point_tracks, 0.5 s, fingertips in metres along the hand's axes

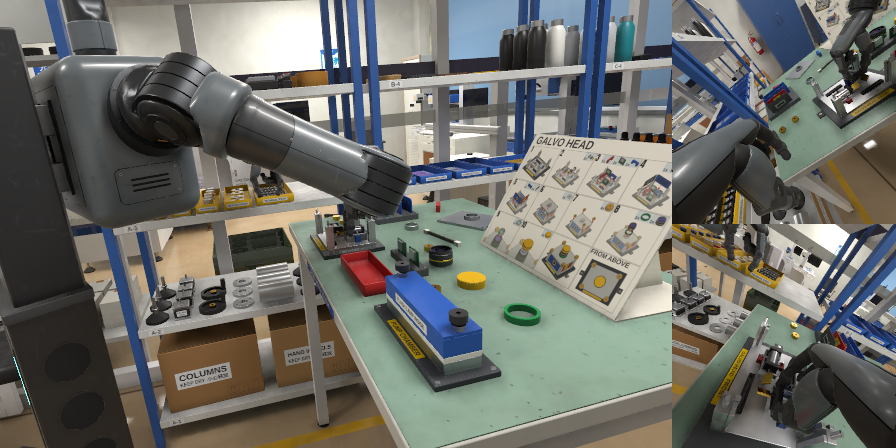R 37 12 1121, -7 96 27, -2 -28 96, 9, tips 16 29 123, 25 64 125, 6 45 64, -14 43 57. L -210 -101 1303, 9 96 27, -95 17 -27, 23, tips 17 -19 124, 26 -73 125, 6 -43 75, -13 -40 67. Base. Camera 377, -8 -96 -28
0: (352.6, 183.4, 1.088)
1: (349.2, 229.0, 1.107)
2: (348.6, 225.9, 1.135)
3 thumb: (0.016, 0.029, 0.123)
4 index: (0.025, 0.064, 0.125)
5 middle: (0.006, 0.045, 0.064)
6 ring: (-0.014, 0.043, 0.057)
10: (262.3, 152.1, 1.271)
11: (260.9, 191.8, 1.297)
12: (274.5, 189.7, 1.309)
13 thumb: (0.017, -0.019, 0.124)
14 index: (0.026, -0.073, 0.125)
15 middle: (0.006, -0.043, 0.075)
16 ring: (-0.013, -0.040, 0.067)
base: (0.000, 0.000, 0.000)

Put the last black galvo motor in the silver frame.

0: (352.5, 181.8, 1.087)
1: (349.2, 227.9, 1.102)
2: (348.4, 224.1, 1.138)
3 thumb: (0.016, 0.021, 0.124)
4 index: (0.026, 0.071, 0.125)
5 middle: (0.006, 0.044, 0.065)
6 ring: (-0.014, 0.042, 0.059)
10: (262.4, 152.2, 1.271)
11: (260.9, 191.8, 1.297)
12: (274.5, 189.8, 1.309)
14 index: (0.026, -0.074, 0.125)
16 ring: (-0.013, -0.040, 0.066)
